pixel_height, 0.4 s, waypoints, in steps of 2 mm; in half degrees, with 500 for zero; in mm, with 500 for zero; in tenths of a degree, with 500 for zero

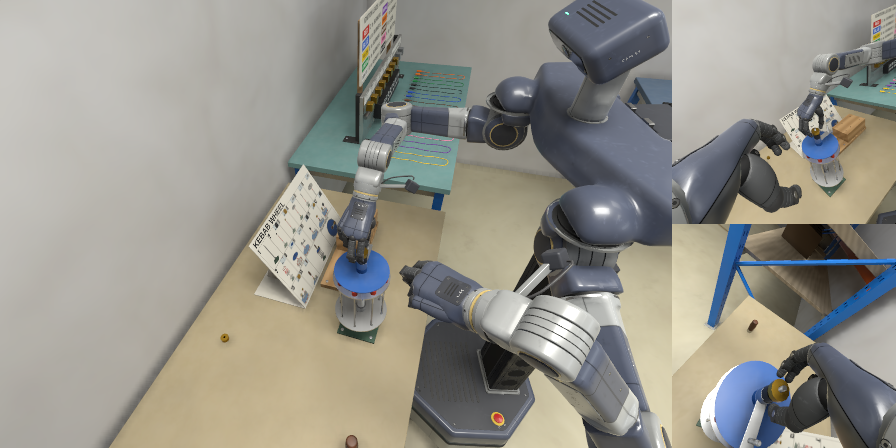R 40 683 588, 0 100 1, -41 1 -91, 38, tips 15 20 125, 24 73 125, 6 73 125, -10 41 63, -22 40 56. L 146 516 348, 2 91 42, 76 26 -59, 50, tips 14 -14 124, 24 -79 126, 6 -80 125, -10 -40 66, -21 -39 60. Base. Camera 1753, -3 71 71, 100 4 0

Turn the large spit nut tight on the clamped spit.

R360249535499411500499t500499500i500499500m500500500r500500503l500500502 L432291618500500500499t500500500i500500500r500501499l501500499 B500500500
